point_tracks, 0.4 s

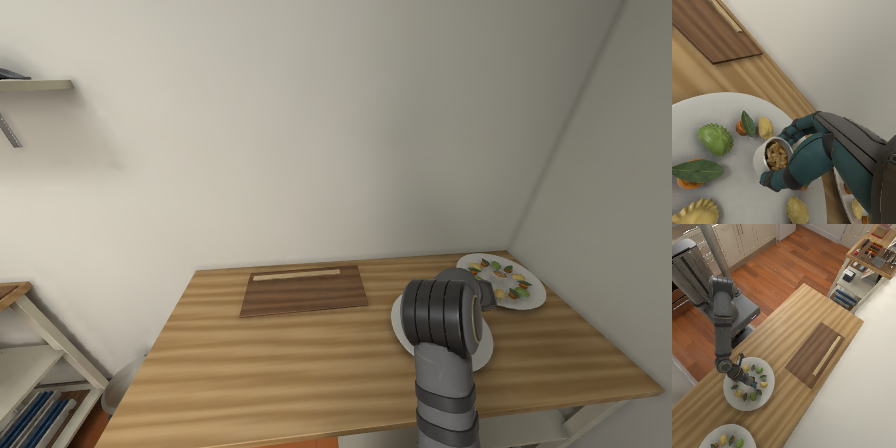R 309 270 748, 0 85 53, -9 -52 85, 44, tips 12 10 105, 20 66 105, 5 66 105. Base. Camera 689, 0 -85 -52
0: (443.9, 282.1, 0.685)
1: (439.4, 318.8, 0.721)
2: (430.3, 301.8, 0.775)
3: (0.012, 0.010, 0.105)
4: (0.020, 0.066, 0.105)
5: (0.005, 0.066, 0.105)
base: (0.000, 0.000, 0.000)

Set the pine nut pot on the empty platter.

0: (448.9, 291.5, 0.693)
1: (443.2, 325.3, 0.735)
2: (436.0, 311.9, 0.776)
3: (0.013, 0.015, 0.104)
4: (0.019, 0.063, 0.105)
5: (0.005, 0.064, 0.105)
